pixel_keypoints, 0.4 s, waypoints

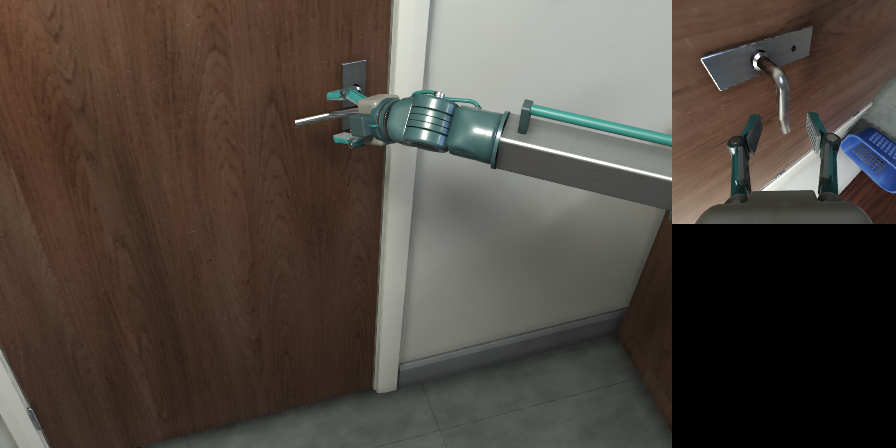R 7 -175 1527, -57 -14 81, 16 95 27, 58. Camera 2077, 0 -65 -76

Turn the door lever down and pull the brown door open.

R522345522477317523483363518
